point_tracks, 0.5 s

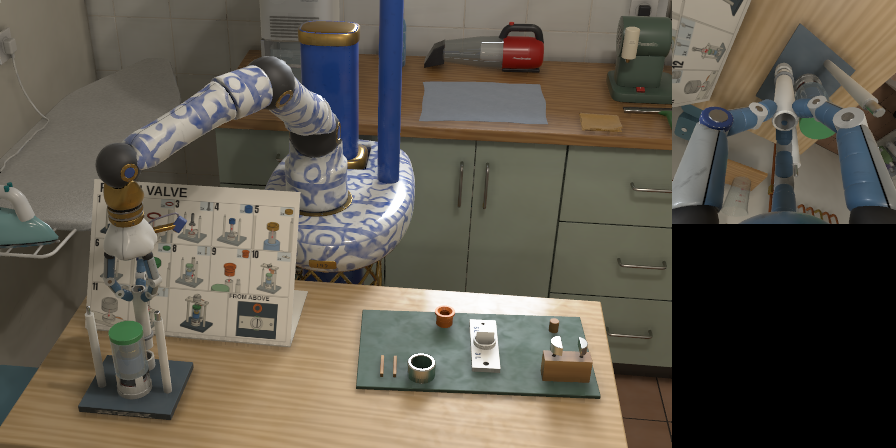R -353 120 1614, 1 86 51, -7 51 -86, 17, tips 0 -16 145, 15 9 145, -14 8 146. Base. Camera 1102, -1 -86 -51
0: (128.2, 232.6, 1.552)
1: (139.5, 284.2, 1.629)
2: (134.1, 296.2, 1.598)
3: (0.000, -0.016, 0.145)
4: (0.015, 0.009, 0.145)
5: (-0.014, 0.008, 0.146)
base: (0.000, 0.000, 0.000)

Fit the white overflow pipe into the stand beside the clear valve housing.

0: (125.3, 236.7, 1.557)
1: (135.0, 290.8, 1.626)
2: (131.9, 297.9, 1.607)
3: (0.000, 0.005, 0.133)
4: (-0.012, -0.006, 0.126)
5: (0.013, -0.009, 0.126)
base: (0.000, 0.000, 0.001)
